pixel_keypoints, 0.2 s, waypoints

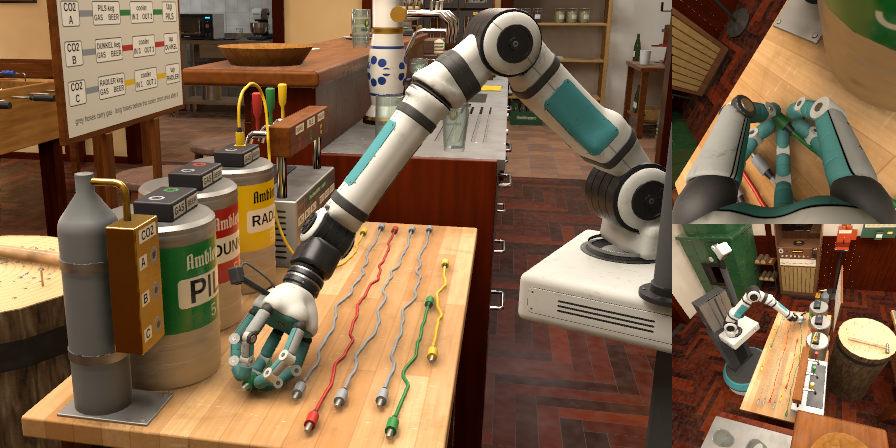R -121 225 1147, -43 82 -38, 40 55 73, 21, tips 0 -20 146, 18 -6 145, 12 13 144, -11 13 144, -18 -6 145. Base. Camera 547, 0 -96 -27

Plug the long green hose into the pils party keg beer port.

R454625500413725507421733493t500513493i482506490m488488490r511488491l518505490 B500500500
